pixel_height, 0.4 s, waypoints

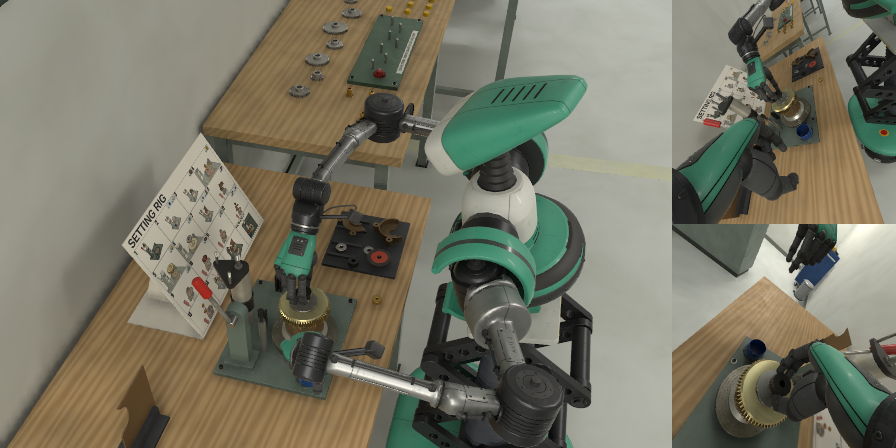R -61 1162 1063, 1 100 0, -32 0 -95, 29, tips 14 25 124, 24 70 125, 6 70 125, -10 41 62, -21 40 56. L -30 1090 788, 0 100 0, 17 0 -99, 22, tips 15 -21 124, 15 -72 125, 6 -43 74, -10 -40 66, -21 -39 60. Base. Camera 1321, 1 67 74, 100 -1 0

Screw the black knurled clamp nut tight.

R302290162499595500485t504518495i499491498m500492497r500501496l500501497 L314376231500500500499t500500500i500500500m500500500r500500500l500500500 B500500500
